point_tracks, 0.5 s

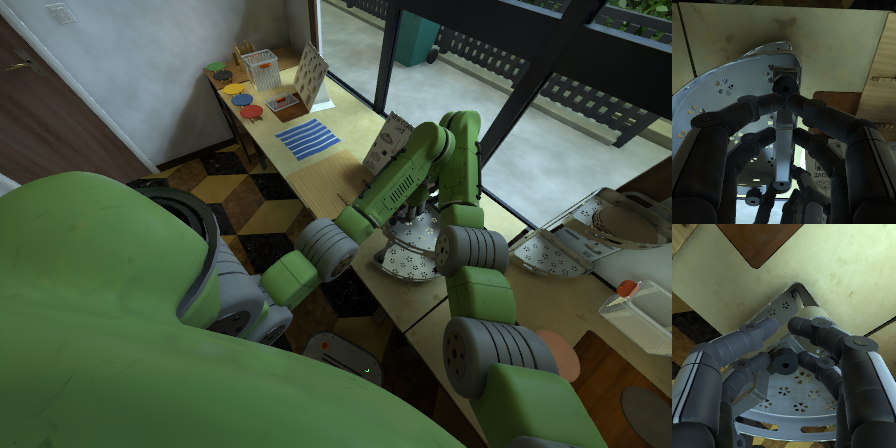R 291 -93 747, 0 52 85, 100 5 -3, 7, tips 18 -12 145, 18 11 145, -18 19 147, -18 -21 147. L 200 -33 685, 1 53 85, -57 -69 44, 2, tips 18 9 144, 18 -9 144, -18 -13 147, -18 14 147. Base. Camera 902, 0 -53 -85
0: (436.3, 168.7, 0.644)
1: (418.3, 194.8, 0.747)
2: (426.5, 195.2, 0.746)
3: (0.018, -0.012, 0.145)
4: (0.018, 0.011, 0.145)
5: (-0.018, 0.019, 0.147)
6: (-0.018, -0.021, 0.147)
10: (411.3, 185.9, 0.583)
11: (397.8, 209.7, 0.690)
12: (402.8, 214.5, 0.681)
13: (0.018, 0.009, 0.144)
14: (0.018, -0.009, 0.144)
15: (-0.018, -0.013, 0.147)
16: (-0.018, 0.014, 0.147)
base: (0.000, 0.000, 0.000)

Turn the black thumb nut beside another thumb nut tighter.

0: (436.2, 168.9, 0.644)
1: (417.1, 194.9, 0.747)
2: (428.0, 195.4, 0.746)
3: (0.018, -0.016, 0.146)
4: (0.018, 0.016, 0.147)
5: (-0.018, 0.015, 0.146)
6: (-0.018, -0.015, 0.146)
10: (411.4, 186.0, 0.584)
11: (398.0, 210.0, 0.690)
12: (402.6, 214.4, 0.681)
13: (0.018, -0.014, 0.130)
14: (0.018, 0.020, 0.124)
15: (-0.018, 0.028, 0.119)
16: (-0.018, -0.025, 0.121)
